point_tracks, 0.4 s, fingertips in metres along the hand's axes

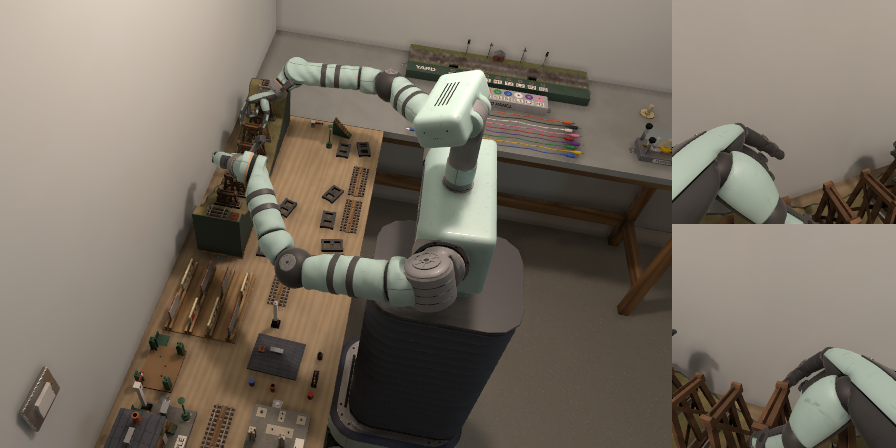R -249 -297 1831, -19 98 3, -98 -19 5, 31, tips 13 9 105, 13 69 105, 6 37 53. L -286 -174 1669, 6 -7 100, 98 17 -5, 50, tips 13 4 104, 13 -82 106, 5 -36 62. Base. Camera 1394, 7 -64 -76
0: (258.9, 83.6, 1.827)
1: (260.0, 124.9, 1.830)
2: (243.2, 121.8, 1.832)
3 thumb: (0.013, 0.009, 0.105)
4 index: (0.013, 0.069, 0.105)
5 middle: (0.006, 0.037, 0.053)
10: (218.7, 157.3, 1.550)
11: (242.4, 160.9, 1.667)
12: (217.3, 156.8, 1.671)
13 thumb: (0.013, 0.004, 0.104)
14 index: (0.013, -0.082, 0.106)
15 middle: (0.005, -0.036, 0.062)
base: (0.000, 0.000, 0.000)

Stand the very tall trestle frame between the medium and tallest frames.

0: (259.5, 83.9, 1.833)
1: (258.0, 124.4, 1.831)
2: (246.3, 122.3, 1.833)
3 thumb: (0.014, 0.037, 0.099)
4 index: (0.016, 0.041, 0.099)
10: (219.0, 157.2, 1.550)
11: (242.8, 160.8, 1.667)
12: (217.5, 156.6, 1.671)
14 index: (0.013, -0.082, 0.105)
15 middle: (0.006, -0.036, 0.062)
